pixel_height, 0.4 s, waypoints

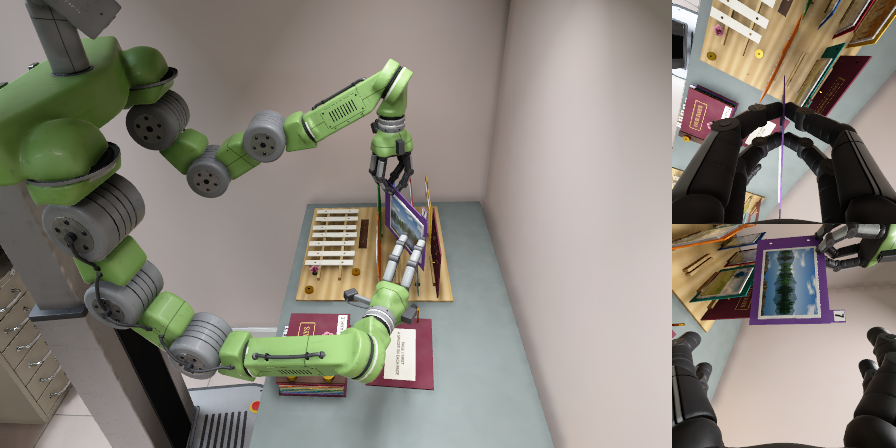R 108 663 748, 46 7 88, 8 -100 4, 126, tips 18 -88 137, 18 88 138, -18 88 138, -18 -87 138. L 92 591 986, -1 100 -1, 93 1 37, 0, tips 18 6 146, 18 -7 146, -18 -7 146, -18 5 146. Base. Camera 904, -4 57 82, 100 7 0

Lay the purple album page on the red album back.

R409271247505494492500t500500500i500500500m500500500r500500500 L385211314498443502501t500488494i500518491m500518491r500482490 B500500500
